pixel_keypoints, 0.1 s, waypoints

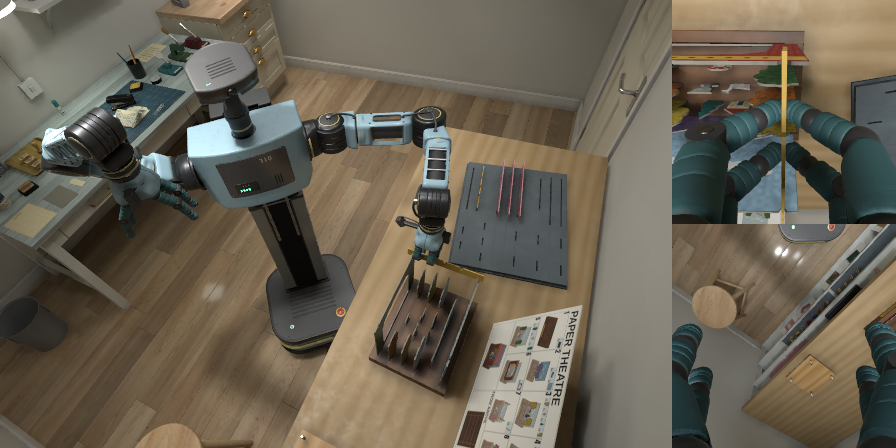R -363 -14 819, 13 60 79, 96 -28 5, 112, tips 19 -66 131, 19 66 131, -19 66 131, -19 -66 131. L 248 86 1058, 13 61 78, 48 -73 49, 0, tips 19 6 130, 19 -7 131, -19 -7 130, -19 7 131. Base. Camera 1162, -13 -60 -79

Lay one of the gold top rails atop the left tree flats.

R295429500295501500356475500i500500500m500500500 L593508504591544504588552504t500486493i500522488m500521489r500479488 B500499500
